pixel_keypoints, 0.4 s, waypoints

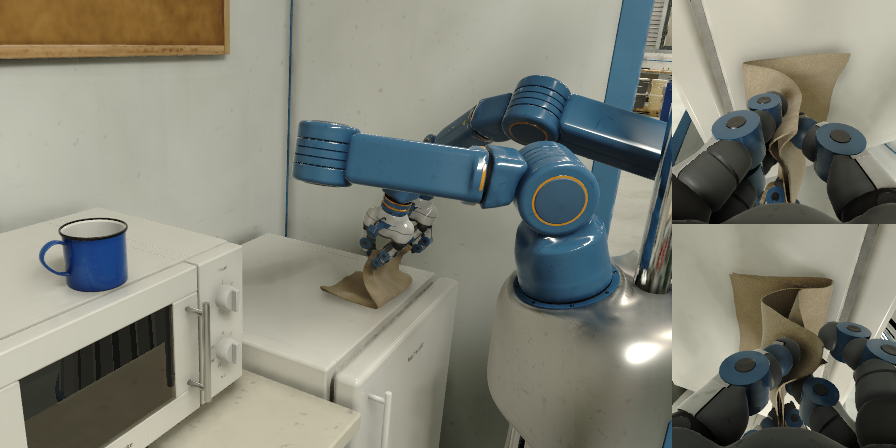R 150 35 1402, -34 87 35, 81 46 -36, 0, tips 0 1 113, 15 35 117, -22 8 119. L 90 66 1299, -25 83 49, -83 -44 32, 0, tips 0 9 116, 18 -6 119, -15 -10 120. Camera 1426, 5 -95 -31

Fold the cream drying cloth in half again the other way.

R572466515547529516556538515t500505495i500500500m507488494 L544490516524556516532562516t500490493i497507496m500510495
